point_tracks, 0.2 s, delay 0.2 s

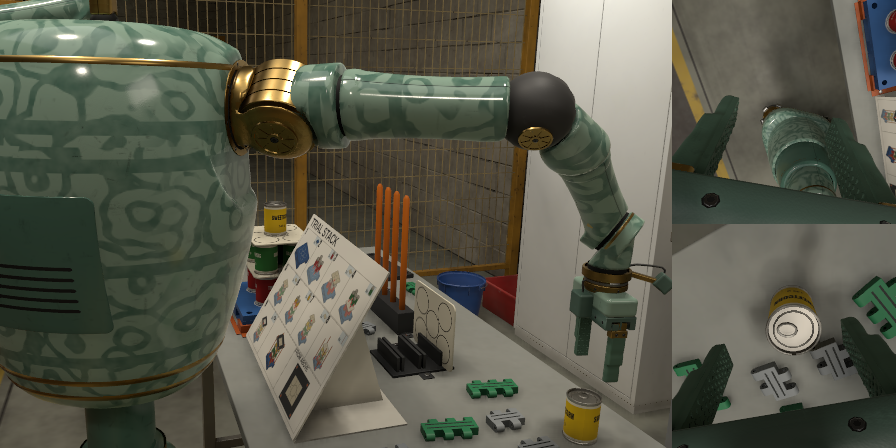R 404 212 1002, -2 97 24, 10 24 -97, 82. L -482 -224 1325, 3 90 43, 99 5 -15, 66. Base. Camera 563, 1 -97 -23
0: (603.7, 286.3, 0.974)
1: (579.2, 345.5, 1.051)
2: (611.4, 374.4, 0.953)
10: (90.1, 55.1, 1.273)
11: (120.5, 114.6, 1.318)
12: (81.9, 113.8, 1.331)
base: (0.000, 0.000, 0.000)

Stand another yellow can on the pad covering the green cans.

0: (607.7, 295.8, 0.971)
1: (583.2, 354.4, 1.048)
2: (615.2, 384.4, 0.950)
10: (90.0, 55.2, 1.273)
11: (120.4, 114.7, 1.318)
12: (81.8, 113.8, 1.332)
